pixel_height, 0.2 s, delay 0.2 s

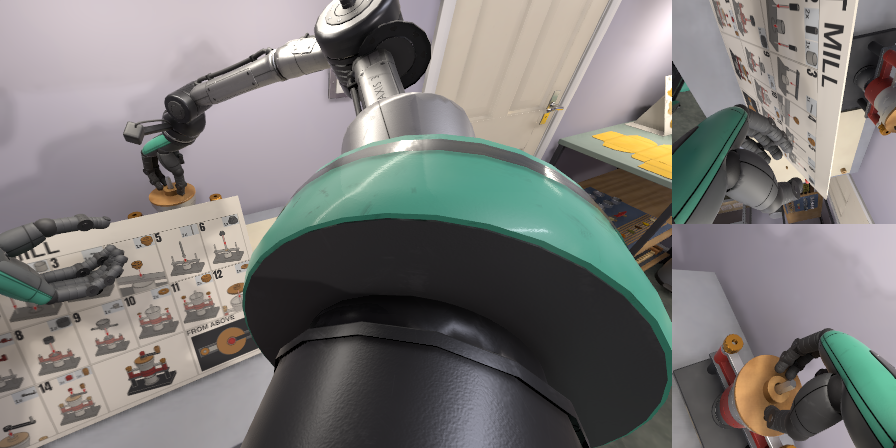R -347 362 567, -2 100 0, -90 -2 44, 38, tips 15 20 124, 24 73 125, 6 73 125, -10 39 65, -21 39 59. L -301 281 303, 53 17 83, 4 -98 18, 30, tips 15 -24 124, 21 -69 126, 4 -69 125, -12 -70 122, -28 -72 109. Base. Head -73 38. Camera 564, 3 62 78, 100 -4 0

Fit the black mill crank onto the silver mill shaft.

R165173233500500500501t500500500i500499500m500500500r500501501l500500500 L102239283500500500501t500500500i500501500m500500500l500500500 B500500500
